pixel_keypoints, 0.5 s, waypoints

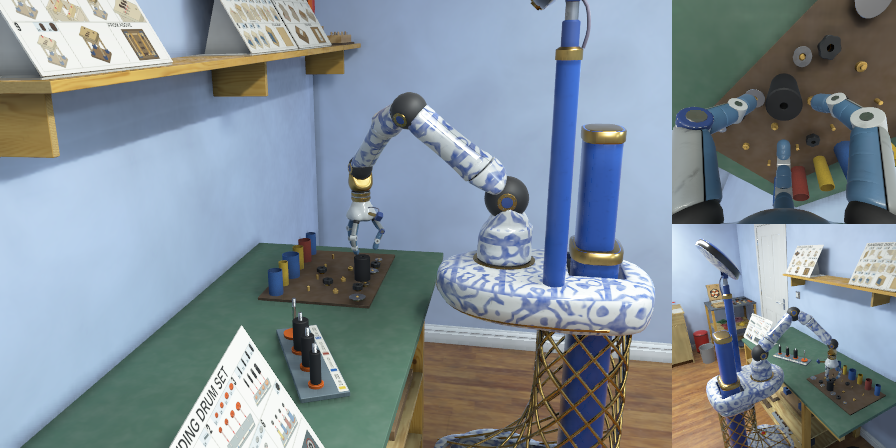R 80 69 2084, 3 96 28, -100 5 -8, 67, tips 0 -42 146, 36 21 146, -36 20 146. Base. Camera 772, -3 -96 -28

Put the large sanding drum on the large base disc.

R524496506537550506513552506t500500500i500500500m500500500 B500500500
